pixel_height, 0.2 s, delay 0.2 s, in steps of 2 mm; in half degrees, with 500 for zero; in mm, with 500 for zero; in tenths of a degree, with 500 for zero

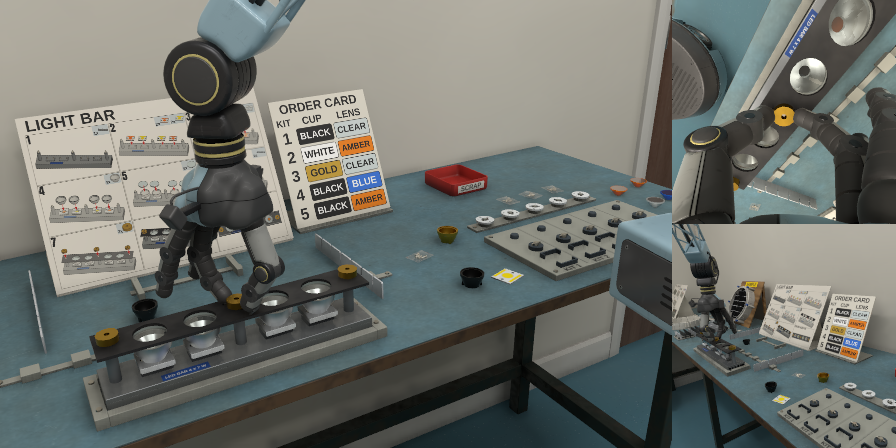R -144 402 741, 0 100 0, -85 0 53, 20, tips 0 -23 175, 30 98 175, 0 21 177, -30 98 175. Base. Camera 1308, -2 39 92, 100 4 0

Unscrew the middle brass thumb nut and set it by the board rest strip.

R234292453499403501485t500508497i500500500m500485495r500500500 B500500500
